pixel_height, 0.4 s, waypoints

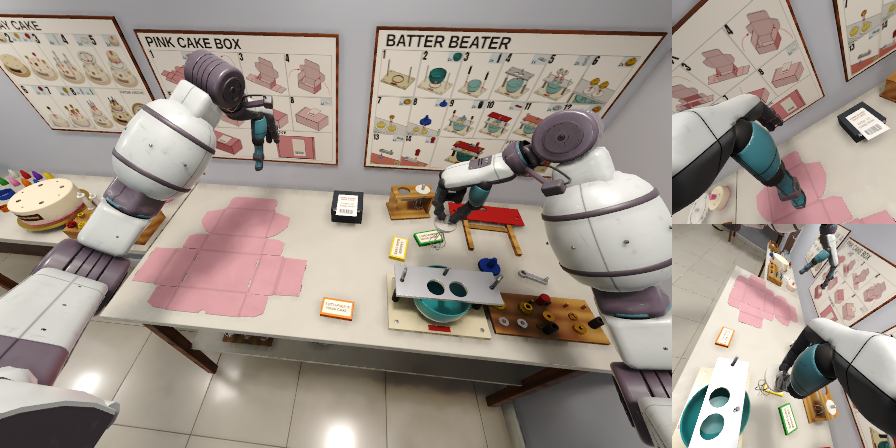R 267 433 434, 1 100 2, -89 0 46, 0, tips 21 46 153, 24 73 154, 9 55 79. L -199 401 665, 0 100 0, -12 0 -99, 119, tips 21 13 152, 30 -130 154, 6 -130 154. Base. Camera 748, 0 73 68, 100 0 0

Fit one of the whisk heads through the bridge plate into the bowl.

R455246291498489501500t502511497i502490497m500501500 L266149348500500500500 B500500500
